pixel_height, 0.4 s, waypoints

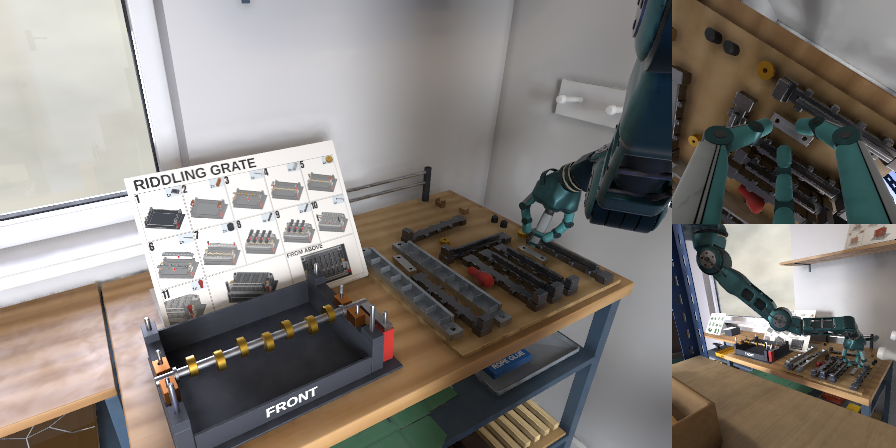R 441 501 891, -12 97 21, 48 24 -85, 32, tips 0 -25 153, 21 12 153, -21 12 152. Base. Camera 562, -1 46 89, 100 1 0

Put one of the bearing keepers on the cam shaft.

R529248025500500499501t500501499i500500500m500501500 B500500500
